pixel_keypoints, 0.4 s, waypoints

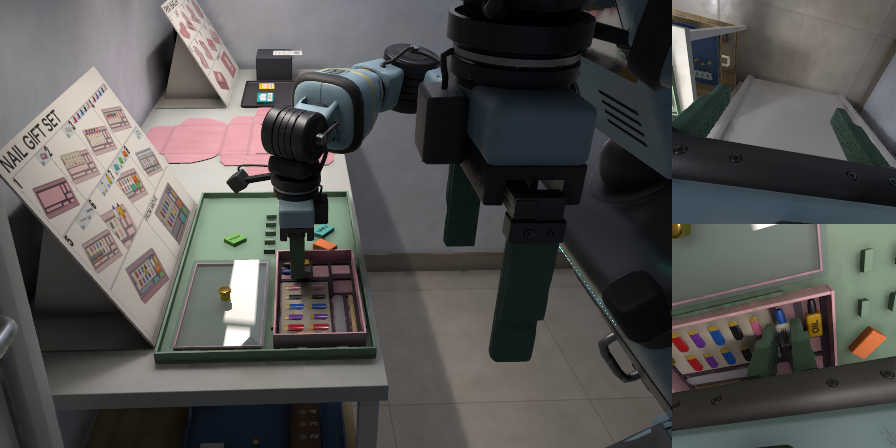R -58 63 965, -1 89 46, -6 -46 88, 15. L 88 31 384, -2 89 46, 5 46 -88, 110. Base. Camera 536, 2 -89 -46

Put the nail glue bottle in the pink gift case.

R460454505461569507461553502 L673278500 B500500500
